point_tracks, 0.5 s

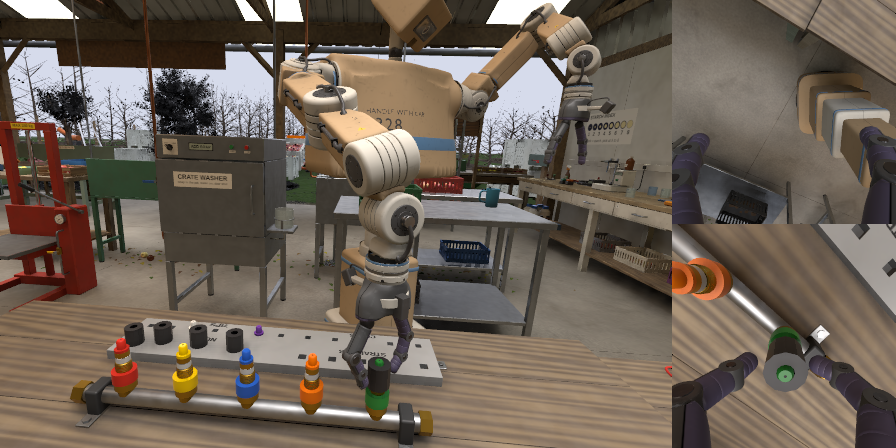R 64 217 501, -3 97 23, 81 -11 58, 44, tips 0 -31 146, 0 30 146. L 602 -170 888, -4 97 23, -90 7 -44, 126, tips 0 75 146, 0 -74 147. Base. Camera 1275, 4 -97 -23
0: (383.5, 294.7, 0.474)
1: (361.4, 377.8, 0.483)
2: (393.4, 362.3, 0.520)
3: (0.000, -0.031, 0.146)
4: (0.000, 0.030, 0.146)
10: (573.8, 110.1, 0.861)
11: (547.4, 157.6, 0.856)
12: (580.9, 158.5, 0.920)
13: (0.000, 0.075, 0.146)
14: (0.000, -0.074, 0.147)
base: (0.000, 0.000, 0.000)

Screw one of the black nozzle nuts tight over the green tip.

0: (383.7, 294.1, 0.474)
1: (385.1, 384.0, 0.471)
2: (371.8, 355.9, 0.532)
10: (574.0, 110.2, 0.861)
11: (547.6, 157.7, 0.857)
12: (581.1, 158.6, 0.921)
